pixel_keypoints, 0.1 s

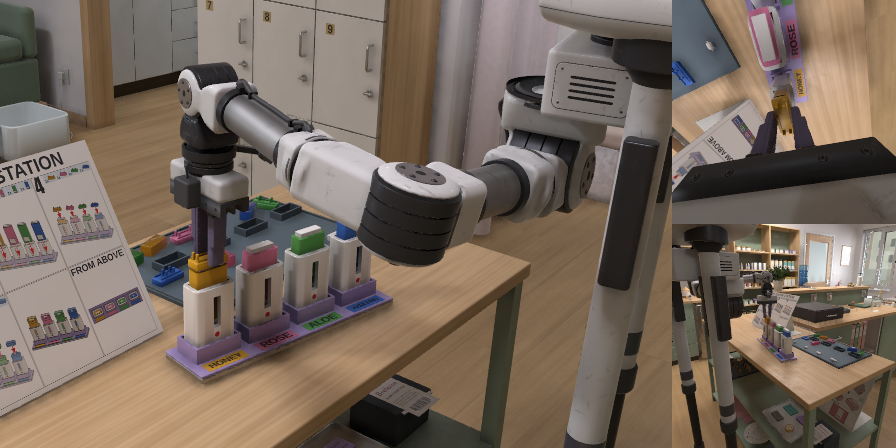R -171 38 1264, -6 92 39, 69 32 -65, 21. Base. Camera 702, 5 -92 -39

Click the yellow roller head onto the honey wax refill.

R373429504369550499377558510 B500500500
